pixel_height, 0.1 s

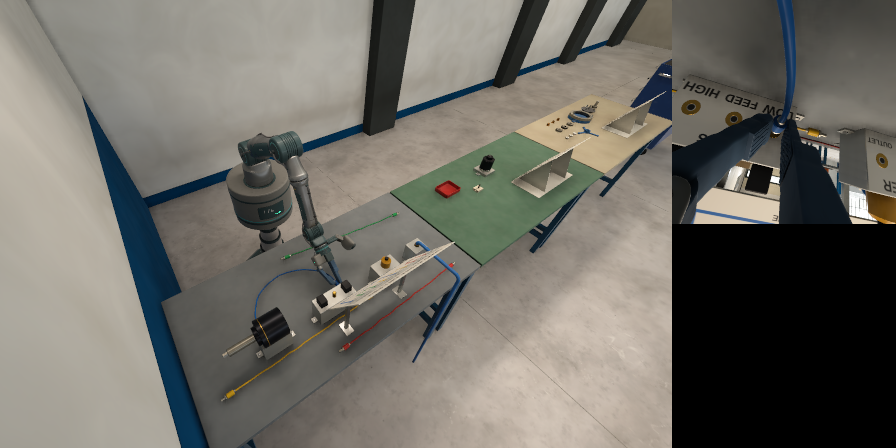R 28 1137 747, 46 64 -62, 80 0 59, 15. Base. Camera 1196, 1 72 70, 100 -2 0

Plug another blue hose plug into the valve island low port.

R337281061500500500485 B500500500
